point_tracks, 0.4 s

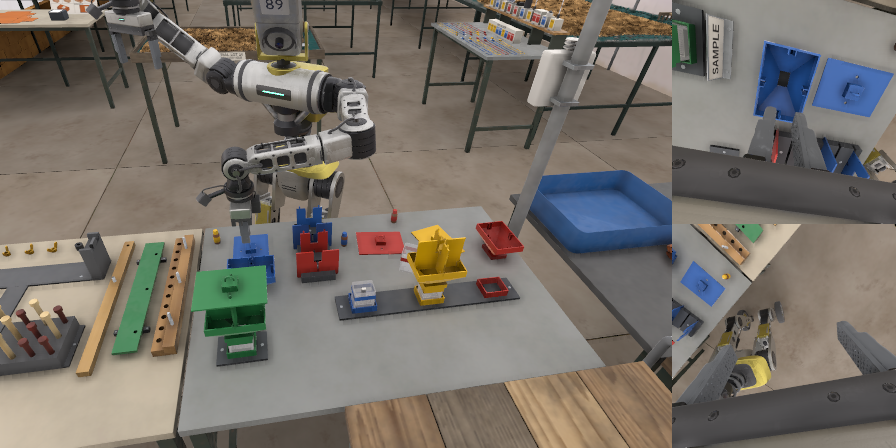R -536 -446 1094, -3 79 61, -92 -25 29, 110. L -231 28 1026, -3 78 62, -16 -61 77, 19. Base. Camera 1651, 3 -79 -61
0: (126.4, 11.1, 1.020)
1: (158.1, 63.3, 1.075)
2: (120.9, 56.7, 1.113)
10: (239.3, 195.3, 0.952)
11: (245.0, 229.3, 1.041)
12: (244.7, 238.9, 1.011)
base: (0.000, 0.000, 0.000)

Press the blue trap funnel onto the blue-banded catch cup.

0: (126.5, 11.1, 1.020)
1: (158.2, 63.3, 1.075)
2: (120.9, 56.7, 1.112)
10: (241.6, 208.0, 0.975)
11: (246.7, 230.9, 1.095)
12: (246.1, 260.4, 1.004)
